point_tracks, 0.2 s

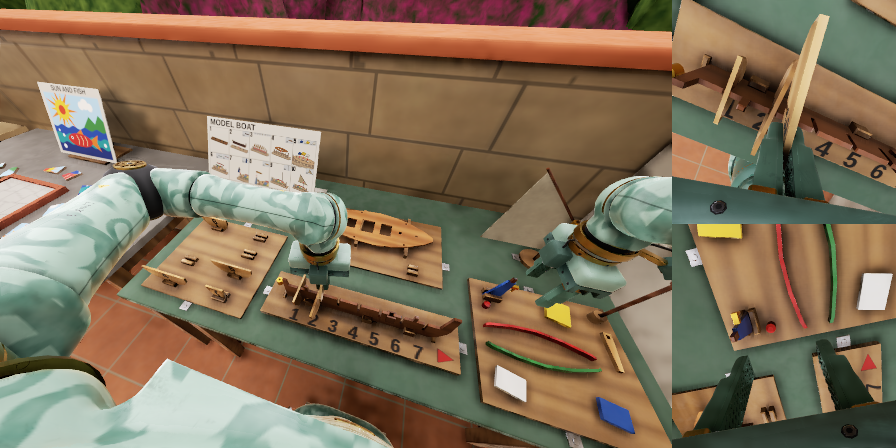R 397 121 436, 0 68 74, -28 71 -65, 55. L -30 132 499, -1 68 73, 100 6 -5, 4. Base. Head 17 47. Camera 571, 0 -68 -73
0: (590.6, 248.6, 0.347)
1: (533.3, 269.0, 0.460)
2: (545.4, 303.3, 0.411)
10: (319.1, 250.4, 0.411)
11: (327.1, 282.6, 0.498)
12: (316.2, 281.9, 0.499)
base: (0.000, 0.000, 0.000)
head: (0.299, 0.824)

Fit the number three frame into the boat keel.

0: (590.7, 248.6, 0.347)
1: (533.3, 269.0, 0.460)
2: (545.4, 303.3, 0.411)
10: (330.5, 262.3, 0.399)
11: (335.5, 293.7, 0.485)
12: (326.4, 291.8, 0.488)
